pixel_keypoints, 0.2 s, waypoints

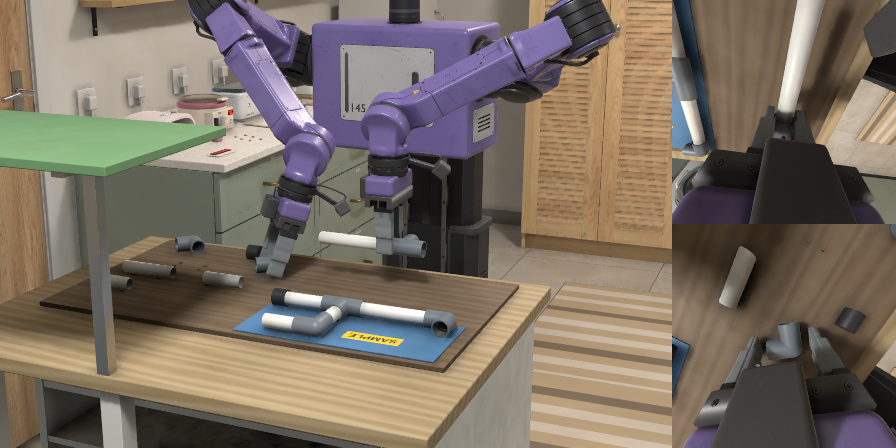R -112 68 1882, -32 93 18, -23 -26 94, 68. L 89 33 1793, 1 96 27, 41 -25 87, 27. Base. Camera 595, -1 -96 -27

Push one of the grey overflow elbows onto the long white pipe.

R457461500438562509433549491 L552424500554526494549530507
